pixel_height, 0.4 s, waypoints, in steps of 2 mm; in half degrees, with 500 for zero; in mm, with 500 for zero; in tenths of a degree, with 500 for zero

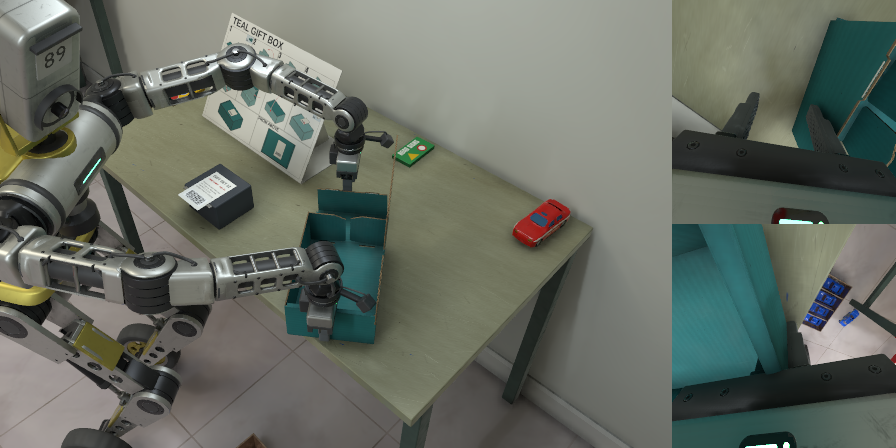R -27 1019 712, 0 100 0, -14 0 -99, 9. L 26 980 1102, 0 100 0, -14 0 -99, 60. Base. Camera 1818, 0 71 71, 100 1 0

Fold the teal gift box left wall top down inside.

R324335393500500500498 L349189416500501500501 B500500500
